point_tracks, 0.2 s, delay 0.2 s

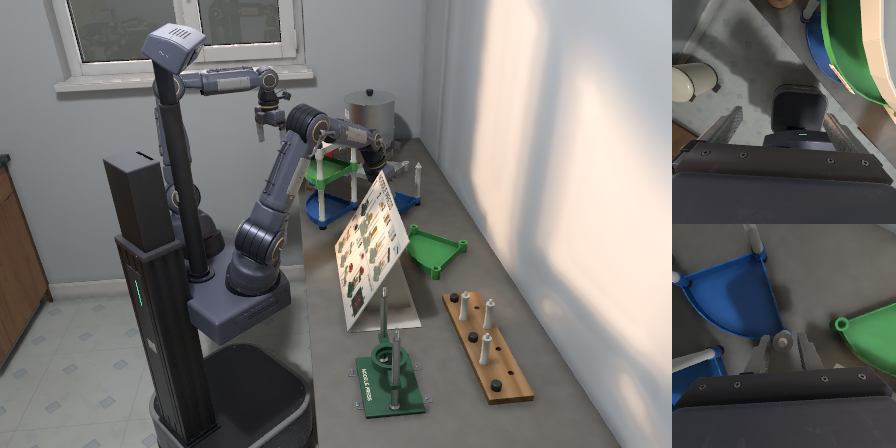R 173 -107 1835, 33 69 64, 59 38 -71, 36. L -221 -284 1897, 3 87 49, 71 33 -62, 110. Base. Camera 936, -3 -87 -49
0: (376.4, 164.2, 1.758)
1: (381.1, 188.4, 1.855)
2: (392.1, 194.0, 1.815)
10: (268.2, 107.7, 1.838)
11: (283.4, 145.8, 1.857)
12: (259.7, 137.1, 1.938)
base: (0.000, 0.000, 0.000)

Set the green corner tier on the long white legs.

0: (371.7, 150.4, 1.723)
1: (376.5, 175.7, 1.821)
2: (388.3, 181.5, 1.779)
10: (268.2, 107.7, 1.838)
11: (283.4, 145.9, 1.856)
12: (259.6, 137.1, 1.938)
